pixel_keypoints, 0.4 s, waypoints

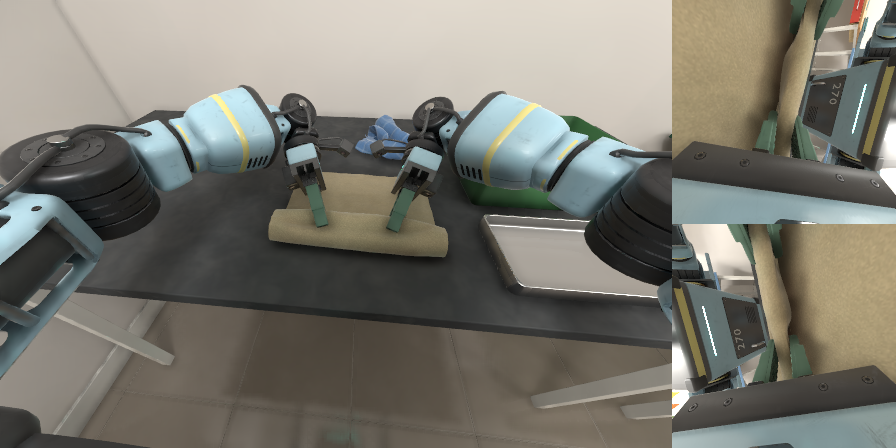R 99 2 390, -42 90 -14, 5 17 98, 17. L -25 -5 399, 27 95 -18, -6 -17 -98, 20. Base. Head 6 46. Camera 315, 0 -70 -72

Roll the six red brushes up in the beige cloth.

R579417523557501522553506507 L470411524485494523487500508 B500500500
